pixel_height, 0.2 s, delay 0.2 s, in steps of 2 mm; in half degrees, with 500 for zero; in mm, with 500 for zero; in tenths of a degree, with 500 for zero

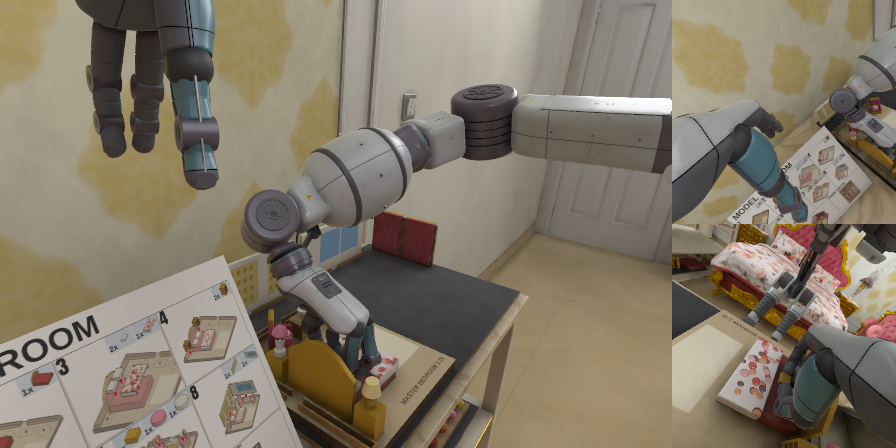R 26 427 530, 6 100 -4, 78 -7 -62, 6, tips 24 39 133, 27 74 135, 9 56 78. L -133 59 326, 0 100 0, 65 0 -76, 119, tips 22 14 152, 30 -130 154, 6 -130 154. Base. Camera 1287, 2 34 94, 100 -5 0

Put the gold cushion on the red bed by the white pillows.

R339370430500500500501t500498500i500501500m500500500 L160146614 B500500500
